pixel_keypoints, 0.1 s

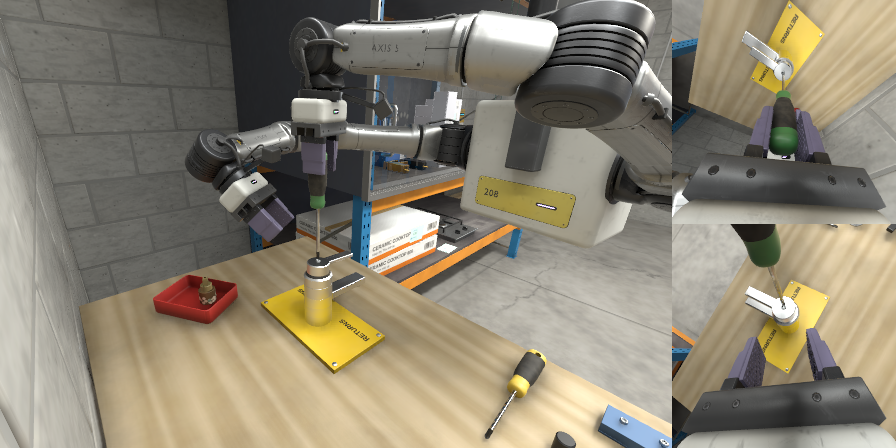R -110 2 599, 68 72 12, -20 35 -92, 52. L -28 -101 539, -4 93 36, -43 31 -84, 28. Base. Camera 426, 2 -93 -36

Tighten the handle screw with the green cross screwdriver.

R396430500 L484295506483411524482407483 B500500500
